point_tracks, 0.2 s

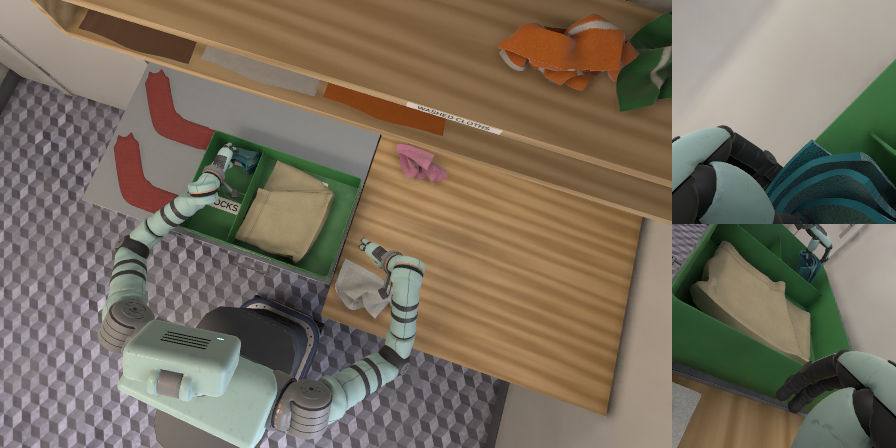R 106 96 1160, 0 20 98, -67 -73 15, 56, tips 12 4 104, 18 73 105, 3 74 105. L -328 -224 1264, 11 -25 96, -22 94 27, 11, tips 12 -25 105, 18 -48 106, 4 -49 105. Base. Camera 2073, 0 -21 -98
0: (374.5, 249.6, 1.043)
1: (379.3, 264.8, 1.154)
2: (361.8, 245.7, 1.166)
3: (0.012, 0.004, 0.104)
4: (0.018, 0.073, 0.105)
5: (0.003, 0.074, 0.105)
10: (219.0, 157.4, 1.149)
11: (233.0, 158.7, 1.268)
12: (234.4, 149.3, 1.260)
13: (0.012, -0.025, 0.105)
14: (0.018, -0.048, 0.106)
15: (0.004, -0.049, 0.105)
base: (0.000, 0.000, 0.000)

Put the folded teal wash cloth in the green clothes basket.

0: (374.6, 249.6, 1.043)
1: (379.3, 264.7, 1.155)
2: (361.9, 245.7, 1.166)
3: (0.013, 0.004, 0.105)
10: (218.1, 160.4, 1.153)
11: (232.4, 160.5, 1.271)
12: (233.4, 154.5, 1.266)
13: (0.013, -0.029, 0.104)
14: (0.018, -0.046, 0.105)
15: (0.004, -0.048, 0.105)
